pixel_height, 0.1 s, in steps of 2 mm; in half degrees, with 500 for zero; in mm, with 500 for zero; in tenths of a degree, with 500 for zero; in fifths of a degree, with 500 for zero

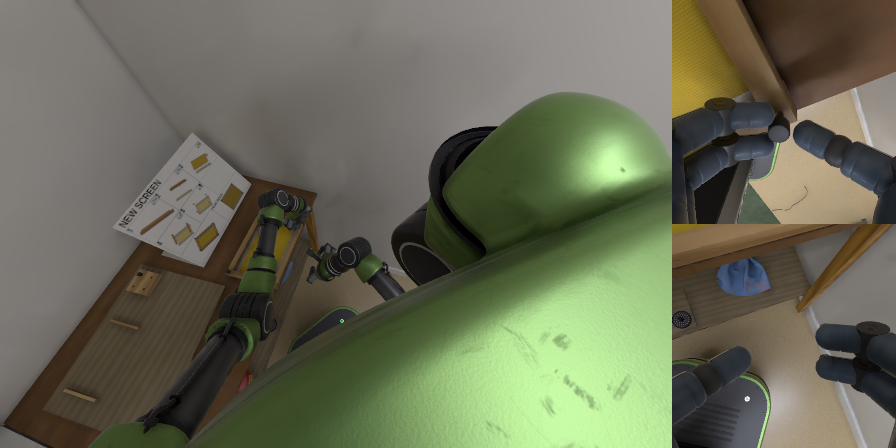R -70 777 261, -37 82 44, 54 -20 82, 40, tips 0 -29 130, 12 28 130, -12 28 131. L -151 819 438, -3 100 -3, 73 4 69, 11, tips 0 15 130, 12 -15 130, -12 -13 130. Base. Head -37 62. Camera 1652, 0 88 47, 100 0 0

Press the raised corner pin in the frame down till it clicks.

R316260438500500500501t500500500i500500500m500500500 L299222417500500500502t500500500i500499500m500499500
